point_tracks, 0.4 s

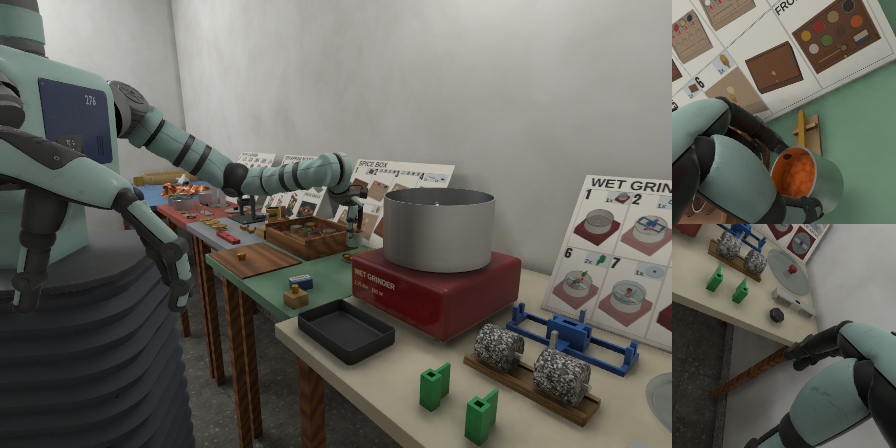R -157 48 246, 2 97 25, 99 -4 10, 81, tips 13 -10 103, 18 89 104, 3 90 105. L 50 21 978, 2 97 24, -41 23 -88, 24, tips 13 -14 104, 14 -64 105, 5 -37 56. Base. Camera 364, -2 -97 -24
0: (67.5, 108.2, 0.216)
1: (22.9, 298.5, 0.241)
2: (180.0, 289.3, 0.251)
3: (0.013, -0.010, 0.103)
4: (0.018, 0.089, 0.104)
5: (0.003, 0.090, 0.105)
10: (352.9, 186.5, 0.949)
11: (350.4, 232.9, 0.959)
12: (356.4, 228.8, 0.998)
13: (0.013, -0.014, 0.104)
14: (0.014, -0.064, 0.105)
15: (0.005, -0.037, 0.056)
base: (0.000, 0.000, 0.000)

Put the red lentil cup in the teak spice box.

0: (67.6, 108.1, 0.217)
1: (23.0, 298.5, 0.241)
2: (180.0, 289.1, 0.251)
10: (338.1, 176.1, 1.014)
11: (336.7, 219.1, 1.030)
12: (340.8, 216.9, 1.056)
13: (0.015, -0.035, 0.099)
14: (0.015, -0.043, 0.100)
15: (0.005, -0.037, 0.053)
